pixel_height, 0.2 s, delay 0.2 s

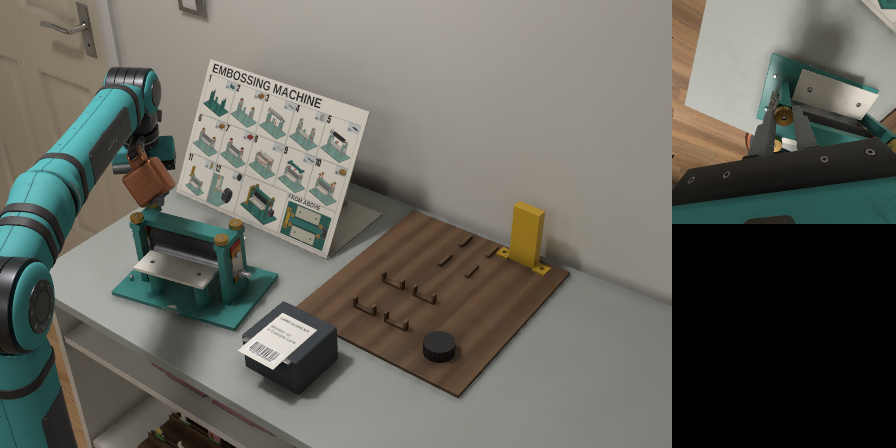R -376 952 1436, 0 100 0, 99 0 11, 23. Base. Camera 1117, -2 58 81, 100 3 0

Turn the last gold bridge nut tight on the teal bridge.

R150198165500501500515 B500500500
